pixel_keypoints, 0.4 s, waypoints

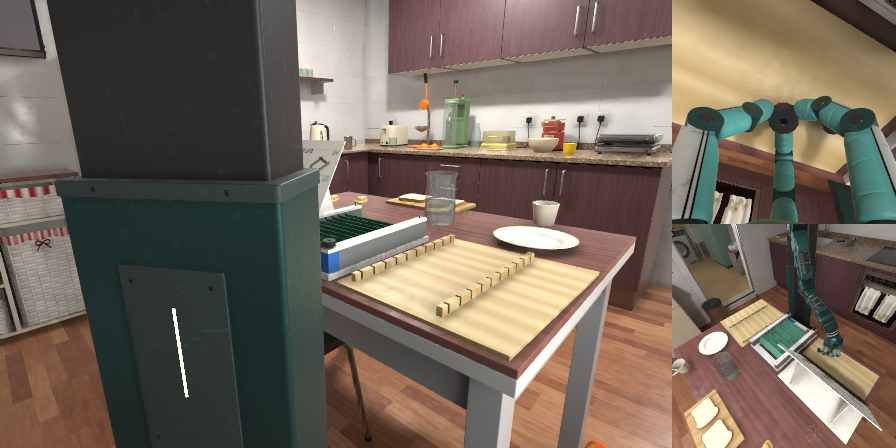R -242 -7 1120, 3 96 26, 63 19 -76, 22, tips 0 -20 152, 17 10 152, -16 9 152. Base. Camera 322, -2 -96 -26

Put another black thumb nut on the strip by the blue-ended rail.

R423399474424460470429462479t500512494i484491491m516491491 B500500500
